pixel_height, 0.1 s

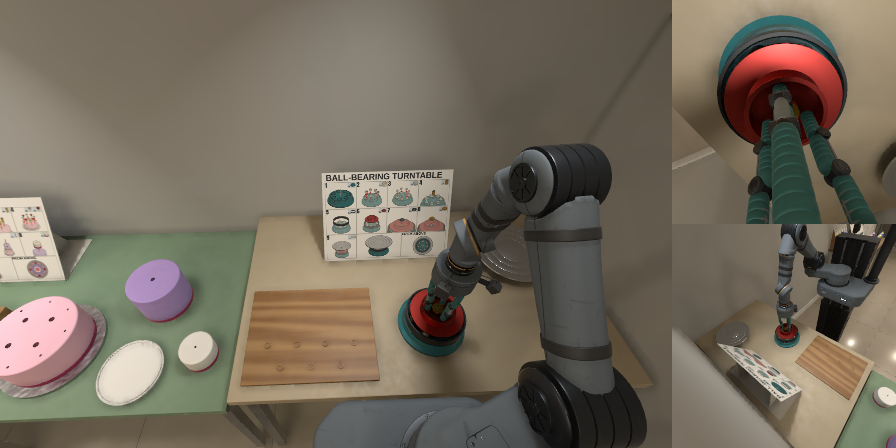R 277 775 414, 0 100 0, -34 0 94, 38. Base. Camera 878, 0 73 68, 100 0 0

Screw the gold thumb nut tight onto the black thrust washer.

R438306103500449500500 B500500500
